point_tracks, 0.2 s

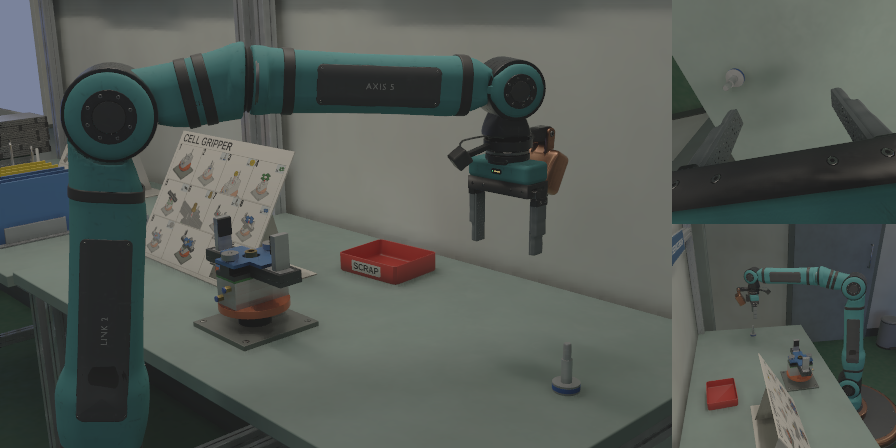R 252 22 1321, 3 96 26, -65 -18 74, 97. Camera 584, -4 -96 -26
0: (506.4, 158.6, 1.289)
1: (537.2, 246.0, 1.277)
2: (474.9, 230.8, 1.364)

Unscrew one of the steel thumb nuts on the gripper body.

0: (480.5, 152.8, 1.309)
1: (501.1, 237.7, 1.305)
2: (459.3, 225.3, 1.377)
